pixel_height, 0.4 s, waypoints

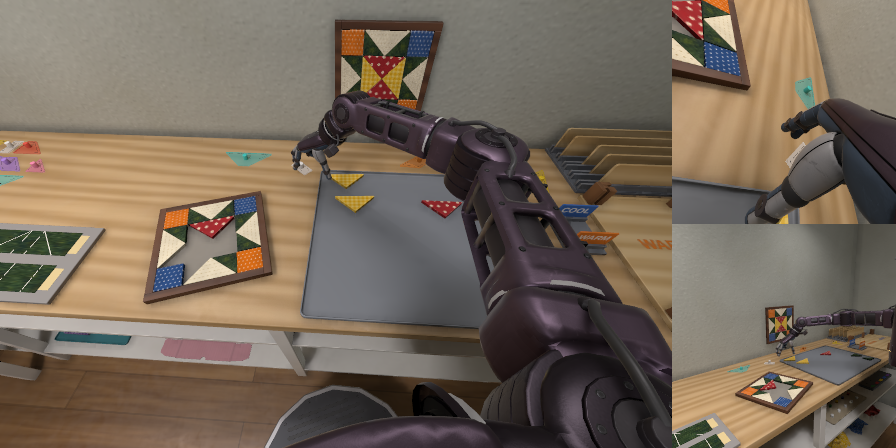R -61 439 521, 0 100 0, -89 -1 45, 81, tips 12 -8 104, 20 85 106, 5 87 105, -8 34 55, -18 33 50. Base. Head -17 52. Camera 517, 0 78 62, 100 0 0

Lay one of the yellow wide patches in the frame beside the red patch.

R337169049500505500500t500500500i500501500m500500500r500500500l500500500 B500500500
